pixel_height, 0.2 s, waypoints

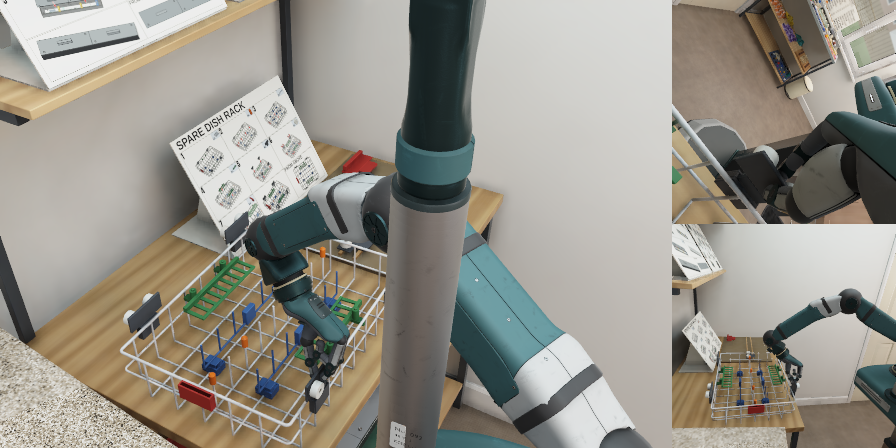R -25 856 770, -14 94 -31, 89 -2 -46, 0, tips 16 39 123, 16 54 124, 7 45 63. Base. Camera 998, 0 58 81, 100 0 0

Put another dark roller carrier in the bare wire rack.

R319376134500500500500t501507497i501492497m500500500
